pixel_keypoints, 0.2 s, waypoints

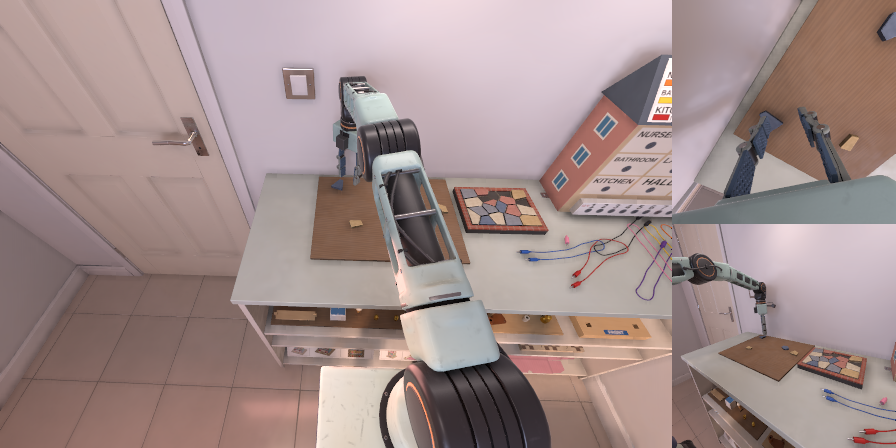R 45 -166 943, 1 64 77, 75 51 -43, 51. Base. Camera 707, 0 -62 -78

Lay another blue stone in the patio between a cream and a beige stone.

R514379500 B500522500
